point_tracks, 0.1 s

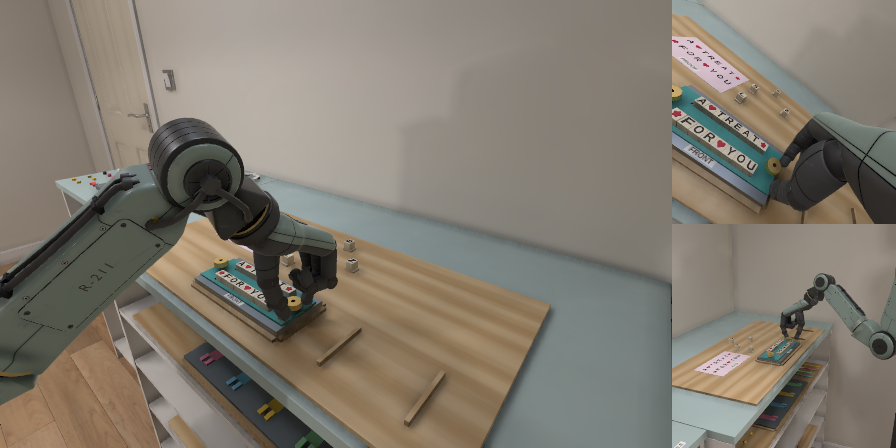R -60 113 511, 1 92 40, 65 -31 69, 12, tips 20 36 149, 20 81 151, 8 53 90, -13 49 80. Base. Camera 1220, -1 -92 -40
0: (288.5, 225.3, 0.464)
1: (285.7, 306.0, 0.500)
2: (301.9, 295.8, 0.523)
3: (0.020, 0.036, 0.149)
4: (0.020, 0.081, 0.151)
5: (0.008, 0.053, 0.090)
6: (-0.013, 0.049, 0.080)
base: (0.000, 0.000, 0.000)

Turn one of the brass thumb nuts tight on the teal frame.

0: (299.2, 221.3, 0.476)
1: (296.3, 300.0, 0.514)
2: (310.4, 291.1, 0.534)
4: (0.021, 0.074, 0.150)
